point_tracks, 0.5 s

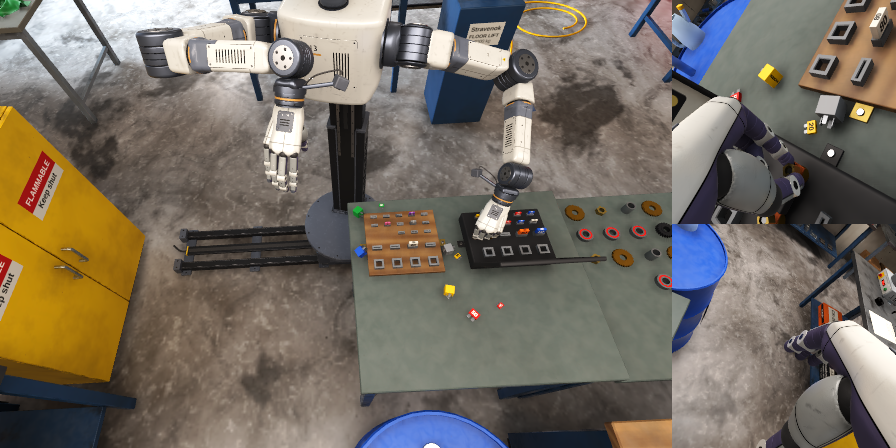R -86 -128 819, 4 50 86, -22 85 -48, 96, tips 15 -12 123, 21 106 124, 4 106 125, -13 107 122, -28 104 102. L 462 30 1195, 4 50 86, 52 -75 41, 1, tips 17 -36 124, 16 -59 126, 7 -44 67, -10 -40 59, -21 -40 53. Base. Camera 2019, -4 -50 -86
0: (288.6, 126.4, 0.715)
1: (303.3, 146.3, 0.847)
2: (289.4, 186.4, 0.791)
3: (0.015, -0.012, 0.123)
4: (0.021, 0.106, 0.124)
5: (0.004, 0.106, 0.125)
6: (-0.013, 0.107, 0.122)
7: (-0.028, 0.104, 0.102)
10: (488.2, 212.9, 1.091)
11: (477.7, 229.8, 1.199)
12: (475.4, 234.6, 1.191)
13: (0.017, -0.036, 0.124)
14: (0.016, -0.059, 0.126)
15: (0.007, -0.044, 0.067)
16: (-0.010, -0.040, 0.059)
17: (-0.021, -0.040, 0.053)
base: (0.000, 0.000, 0.000)

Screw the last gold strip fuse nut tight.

0: (288.6, 126.2, 0.716)
1: (303.3, 146.1, 0.847)
2: (289.4, 186.2, 0.791)
10: (488.2, 212.4, 1.091)
11: (477.1, 227.6, 1.202)
12: (475.9, 235.8, 1.187)
13: (0.016, -0.028, 0.124)
14: (0.015, -0.066, 0.126)
15: (0.007, -0.044, 0.071)
16: (-0.010, -0.040, 0.062)
17: (-0.021, -0.039, 0.058)
